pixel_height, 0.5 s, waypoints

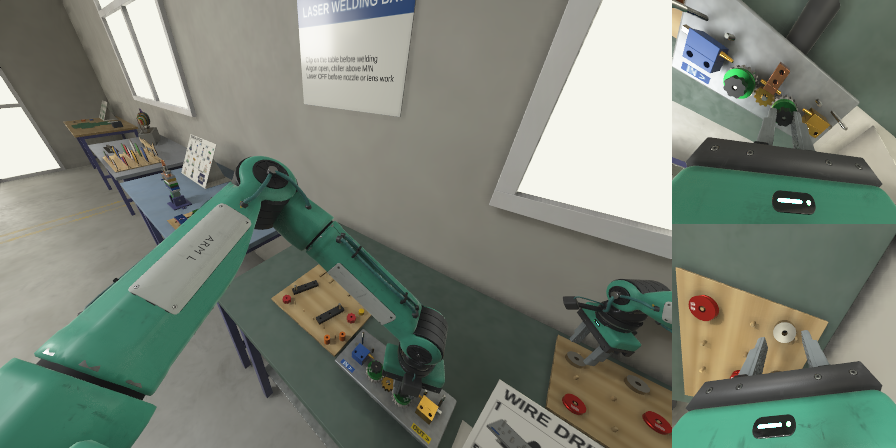R 648 625 350, -1 100 0, 22 0 98, 51. L 149 601 247, -1 100 0, 96 1 -30, 22. Base. Camera 690, 0 55 84, 100 0 0

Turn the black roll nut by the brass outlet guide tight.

R583348065 L403388091499550500491 B500500500
